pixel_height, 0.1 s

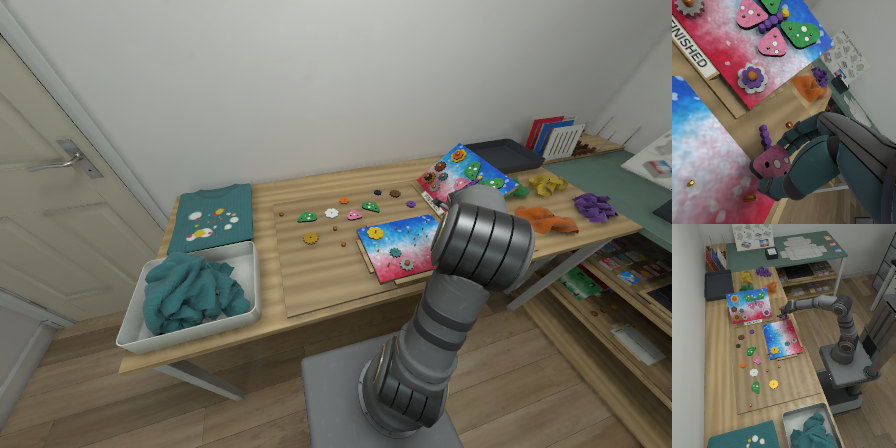R 400 535 460, 1 100 0, 92 0 39, 40, tips 12 11 104, 18 64 106, 3 63 105. Base. Camera 622, 0 72 69, 100 0 0

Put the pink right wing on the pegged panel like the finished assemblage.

R462236087500500500485t501521496i499486497m500493498 B531529507
